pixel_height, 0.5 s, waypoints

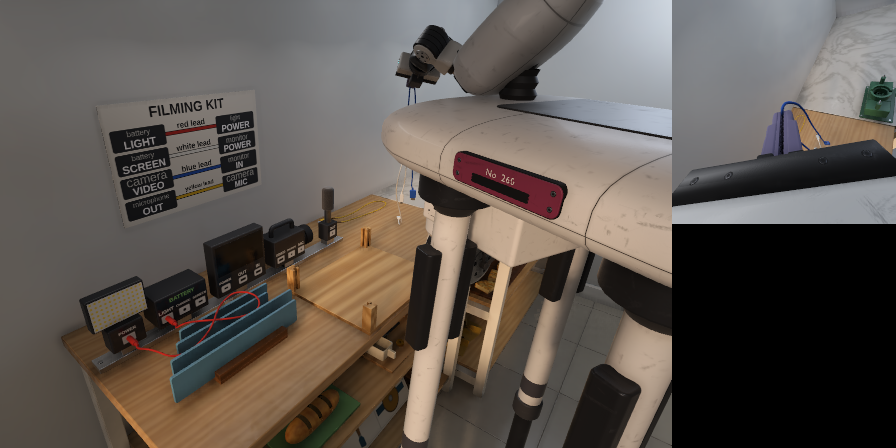R 218 108 1213, -1 46 89, 98 20 -9, 3. Base. Camera 606, 0 42 91, 100 -1 0

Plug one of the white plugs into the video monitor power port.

R410082499500500500497 B500500500
